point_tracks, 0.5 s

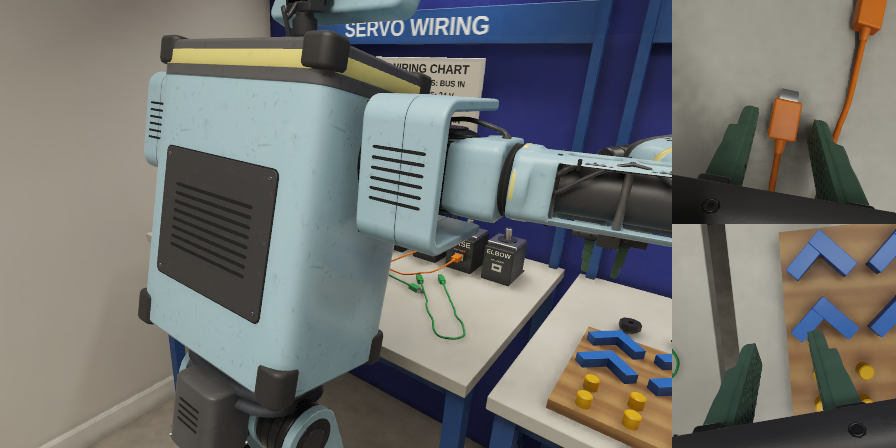R 483 79 824, 14 81 57, 85 20 -49, 36. L -185 26 1507, -29 66 69, 85 -16 51, 39. Base. Camera 566, 2 -94 -34
0: (613.6, 212.0, 0.755)
1: (582.2, 262.2, 0.838)
2: (617.1, 269.9, 0.810)
10: (287.4, 206.0, 1.424)
11: (287.6, 229.3, 1.522)
12: (271.7, 232.3, 1.492)
base: (0.000, 0.000, 0.000)

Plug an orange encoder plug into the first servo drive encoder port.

0: (613.7, 212.0, 0.755)
1: (582.3, 262.2, 0.838)
2: (617.2, 269.9, 0.810)
10: (287.4, 207.3, 1.426)
11: (282.5, 231.5, 1.514)
12: (277.1, 232.5, 1.504)
